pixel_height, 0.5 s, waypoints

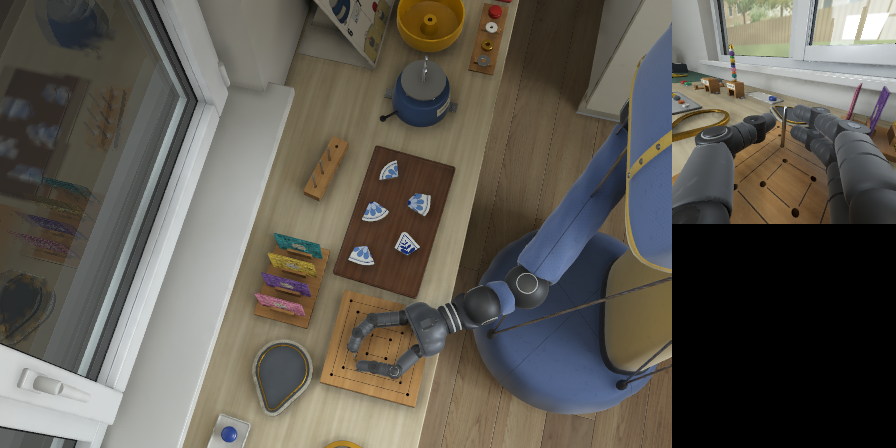R -19 1554 263, -93 5 -36, -36 0 93, 20, tips 0 -22 176, 15 20 178, -15 20 178. Camera 1625, -4 94 33, 100 5 0

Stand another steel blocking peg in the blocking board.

R370325121499505500501t500500500i500500500
